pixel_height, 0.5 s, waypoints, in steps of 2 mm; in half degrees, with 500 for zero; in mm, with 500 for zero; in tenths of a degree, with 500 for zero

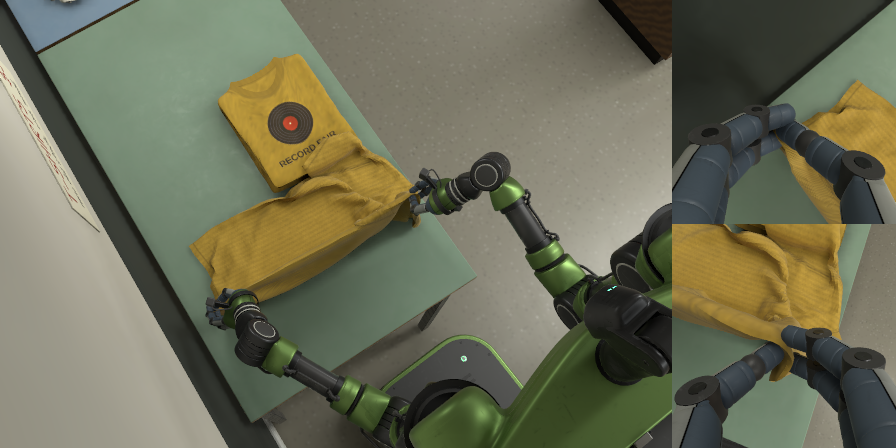R 172 1641 576, -46 83 31, 56 0 83, 0, tips 0 -9 145, 12 7 147, -12 7 148. L -301 1672 311, -62 77 16, 24 -1 97, 0, tips 0 3 144, 12 -1 145, -12 -6 147. Base. Camera 2715, -1 96 29, 100 1 0

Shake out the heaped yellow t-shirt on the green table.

R427223508493500491500t500524486i500480489m500480489 L230332494500500498501t500479487i500514492m500519490
